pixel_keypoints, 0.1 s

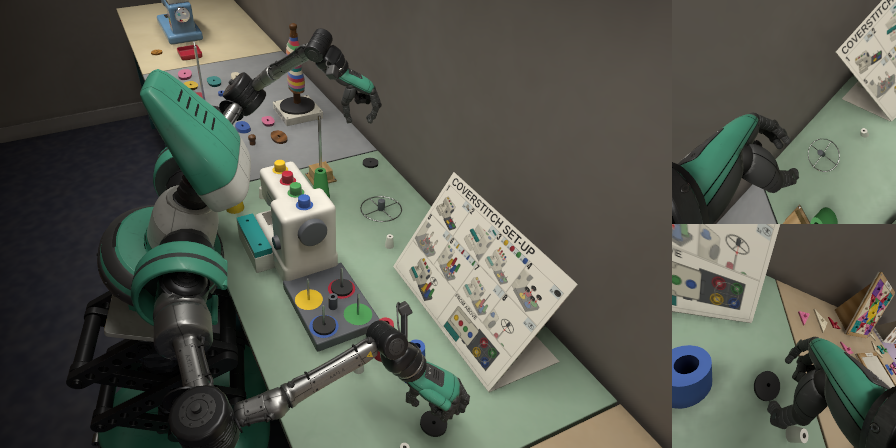R 195 357 1060, 1 78 63, 97 14 -18, 43, tips 15 7 119, 15 86 120, 7 44 74, -10 40 66, -21 39 60. L 63 -282 1438, 0 77 63, -99 9 -12, 39, tips 15 -20 125, 24 -73 126, 6 -74 126, -10 -40 66, -21 -39 60. Base. Camera 1008, 0 -77 -63

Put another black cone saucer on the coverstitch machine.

R604721506581771506613780506t500500500i500500500m500500500r500500500l500500500 L524276500t500500500i500500500m500500500l500500500 B500500500
